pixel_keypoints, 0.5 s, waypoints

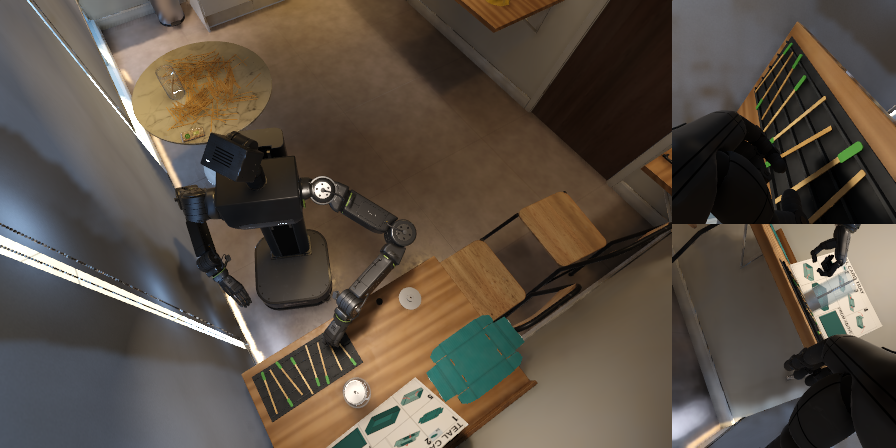R -392 302 1415, 10 78 62, 83 27 -48, 81, tips 13 -10 103, 18 89 104, 3 90 105, -11 90 102, -24 88 86. L -3 416 1252, 18 60 78, 75 -60 28, 10, tips 14 -23 90, 15 -53 91, 5 -37 62, -9 -34 55, -18 -33 50. Base. Camera 2205, 0 -42 -91

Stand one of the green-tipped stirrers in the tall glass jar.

R396578500 L491649526499664522495670525t500498501i499499501m500501500r501500500l500501500 B500500500
